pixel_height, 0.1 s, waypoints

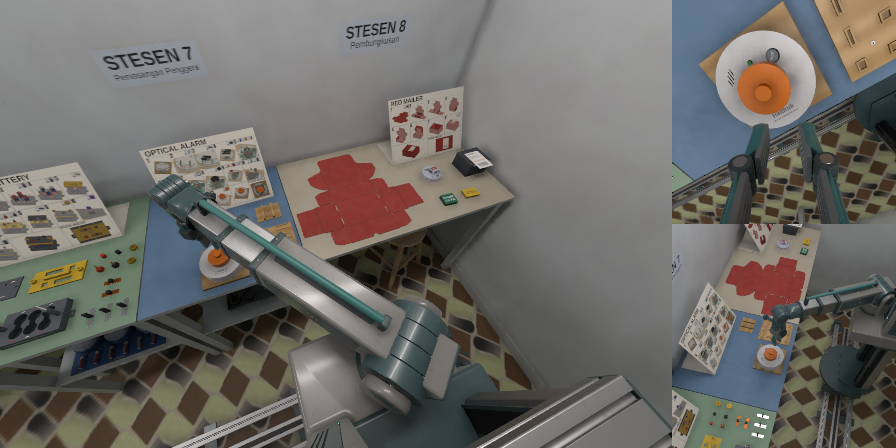R -393 651 399, 0 100 0, 99 0 -17, 25. Base. Camera 830, 0 81 59, 100 0 0

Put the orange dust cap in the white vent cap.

R215243199500500500552 B500499500
